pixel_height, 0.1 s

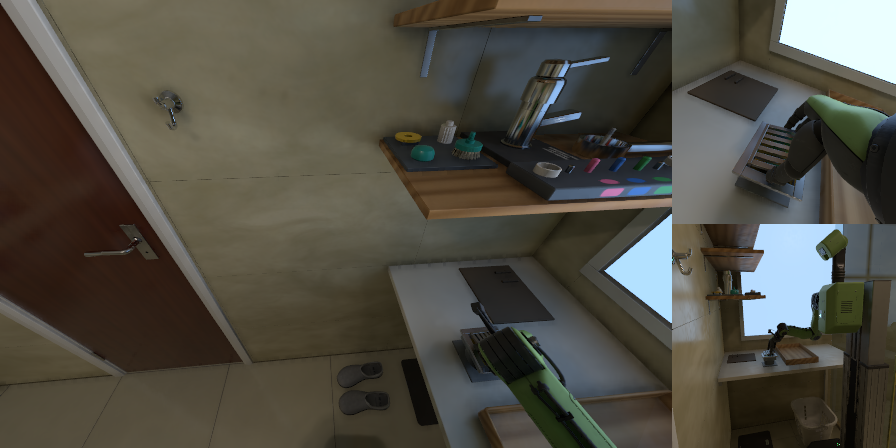R 396 583 242, 1 95 32, 99 -4 10, 49, tips 15 3 125, 15 89 126, 6 45 63, -10 43 56. Base. Camera 680, 0 63 78, 100 0 0

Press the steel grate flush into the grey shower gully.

R494343097500501501484t501513500i500487500m500500500r500500500 B500500500
